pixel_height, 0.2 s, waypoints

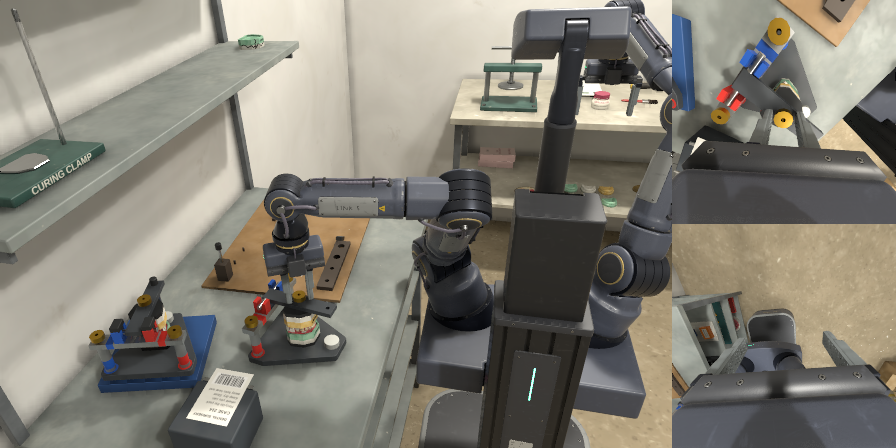R 633 487 1247, 0 100 0, 96 0 -27, 110. L -123 663 809, 0 100 0, 98 0 21, 32. Base. Camera 799, -4 53 85, 100 7 0

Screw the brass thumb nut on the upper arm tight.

R602109311 L298293136500443500500 B500500500
